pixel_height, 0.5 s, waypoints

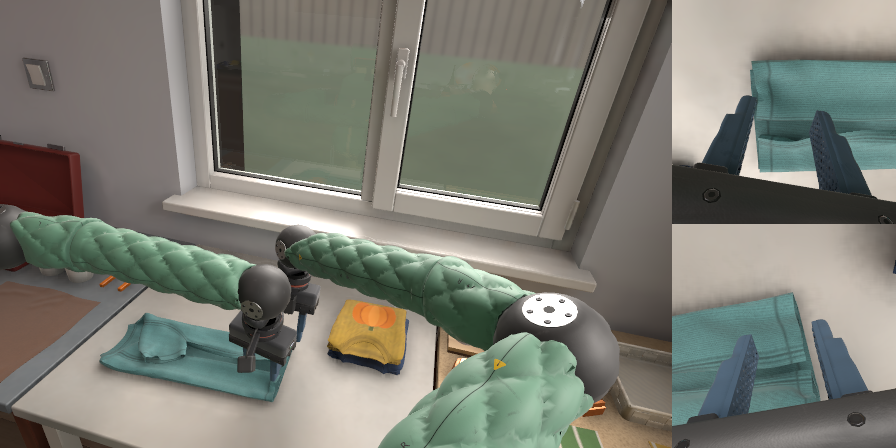R -61 626 686, -7 99 -10, 98 5 -19, 42. L -96 608 566, -4 98 17, -93 -10 36, 42. Base. Camera 686, 3 46 89, 100 -7 0

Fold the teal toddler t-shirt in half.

R286332059499502501500 L267375058497480495500 B500500500
